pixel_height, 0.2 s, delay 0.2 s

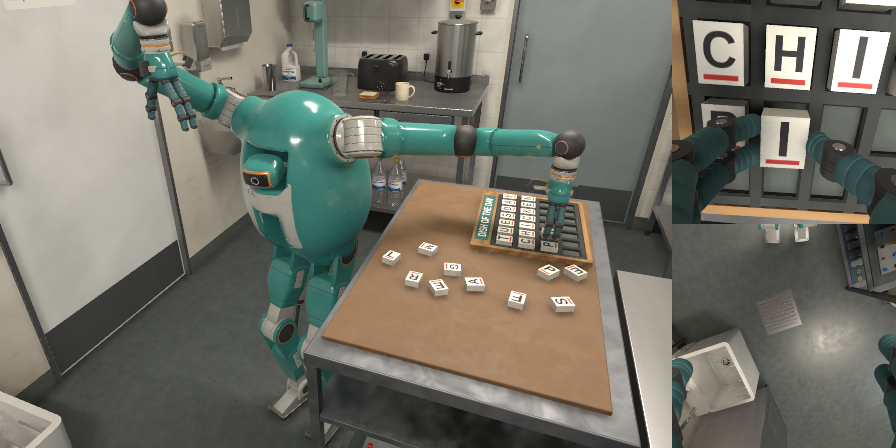R -393 292 1091, 0 100 0, 78 0 -62, 126, tips 0 -75 146, 12 74 147, -12 74 147. L 556 620 1113, -1 100 -1, 34 1 94, 28, tips 0 23 145, 12 -22 147, -12 -23 146. Base. Camera 679, -1 47 88, 100 2 0

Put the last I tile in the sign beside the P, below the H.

R168117387 L549232049500500500484t500492498i500507498m500506499
